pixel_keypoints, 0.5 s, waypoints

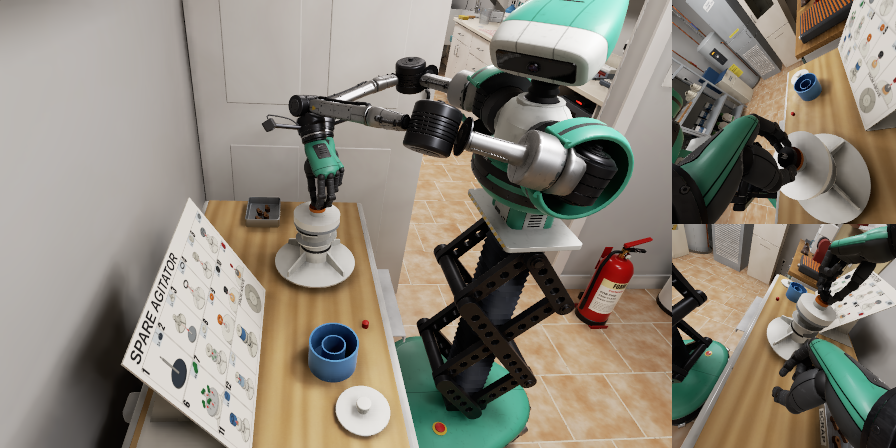R -6 -114 1271, 15 83 53, -9 55 -83, 8, tips 15 30 124, 15 63 125, 6 43 74, -10 40 66, -22 39 60. L -44 -58 1049, -7 83 56, -50 -51 70, 25, tips 15 -26 124, 23 -66 125, 6 -67 124, -10 -40 64, -21 -39 58. Base. Camera 751, 6 -83 -56

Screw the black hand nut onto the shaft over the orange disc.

R490383500497436502496445497t500500500i499500500m500500500r500500500l500500500 L483394499481458495479467503t502476493i499511497m500510497r500500495l501500496 B500500500
